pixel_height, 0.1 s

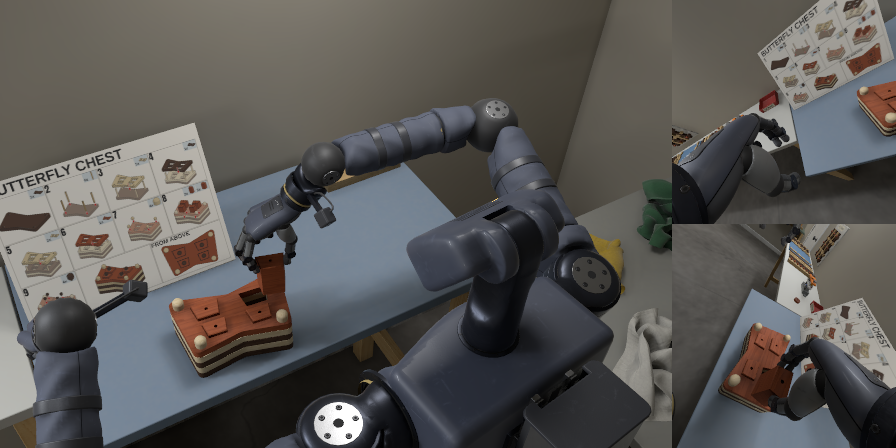R -113 969 877, 0 100 -2, -97 0 -22, 42, tips 15 16 124, 24 72 125, 6 75 125, -10 43 56, -22 42 51. L -375 895 613, 0 100 0, 66 0 -75, 50, tips 15 -14 124, 23 -79 126, 6 -80 125, -10 -41 66, -21 -39 59. Base. Camera 1147, 1 71 71, 100 -1 0

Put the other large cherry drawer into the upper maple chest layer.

R251264169500481500485t501513498i499494499m500493498r500500500l500500500 L075359252500500500499t500500500i500500500m500500500r500500500l500500500 B500500500
